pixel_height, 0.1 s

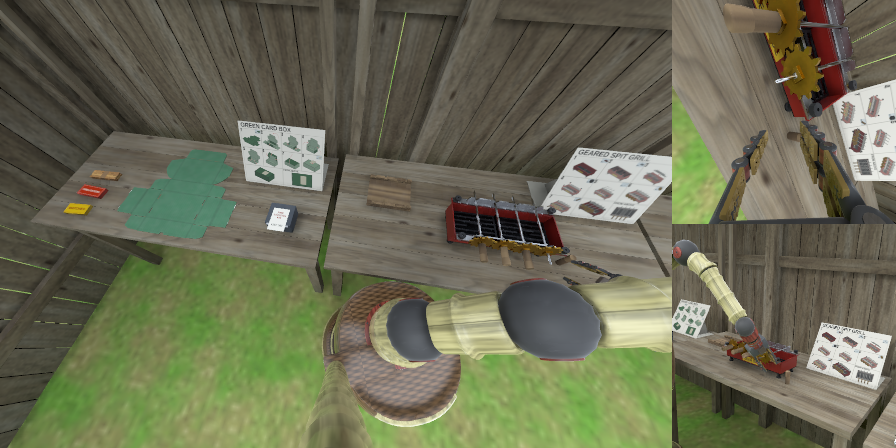R 866 804 225, 11 78 61, 42 -59 68, 52. Base. Camera 923, 0 88 47, 100 0 0

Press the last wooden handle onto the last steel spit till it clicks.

R581269119482505506500 B500500500
